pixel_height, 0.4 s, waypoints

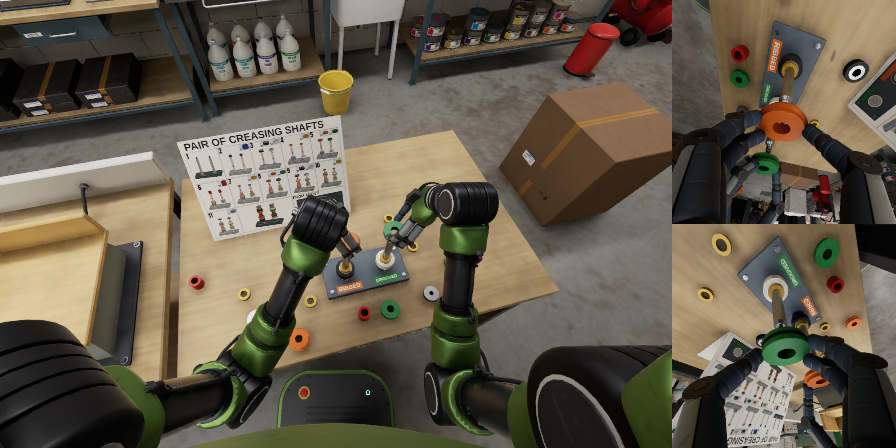R 147 618 367, -40 91 4, -26 -7 -96, 43, tips 0 -30 145, 12 32 147, -12 28 146. L 24 619 339, 36 93 10, -42 6 90, 41, tips 0 29 145, 12 -32 147, -12 -27 146. Base. Head 0 58. Camera 857, 0 85 52, 100 0 0

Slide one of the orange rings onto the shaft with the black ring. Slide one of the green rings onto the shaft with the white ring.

R391241167499500507485t500509498i500489498m500496499 L344251164496500499485t500489498i500512498m500507498 B500500500
